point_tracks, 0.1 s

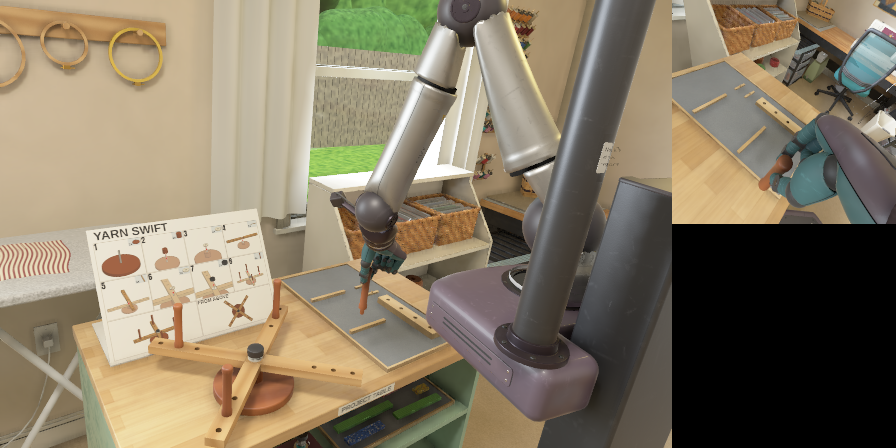R 70 114 1049, -29 83 48, 60 -23 76, 3, tips 15 33 124, 16 59 126, 7 45 63, -10 42 56, -22 41 51. Camera 1479, 9 -93 -35
0: (385.7, 230.0, 0.992)
1: (364.2, 276.9, 1.041)
2: (370.0, 273.6, 1.058)
3: (0.015, 0.033, 0.124)
4: (0.016, 0.059, 0.126)
5: (0.007, 0.045, 0.063)
6: (-0.010, 0.042, 0.056)
7: (-0.022, 0.041, 0.051)

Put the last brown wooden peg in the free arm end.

0: (376.6, 250.6, 0.939)
1: (354.6, 298.8, 0.989)
2: (360.1, 295.5, 1.004)
3: (0.017, 0.049, 0.119)
4: (0.019, 0.043, 0.120)
6: (-0.011, 0.042, 0.056)
7: (-0.021, 0.041, 0.051)
